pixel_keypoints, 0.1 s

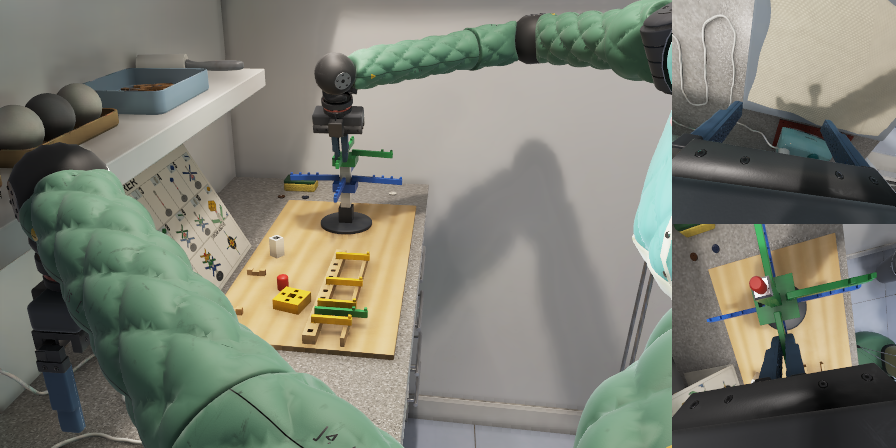R 12 -160 1448, 7 77 63, 98 5 -17, 7. L -243 162 640, 2 92 40, -14 39 -91, 110. Base. Camera 642, -2 -92 -40

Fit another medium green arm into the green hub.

R501330500496397501513398499 L246578500 B500500500
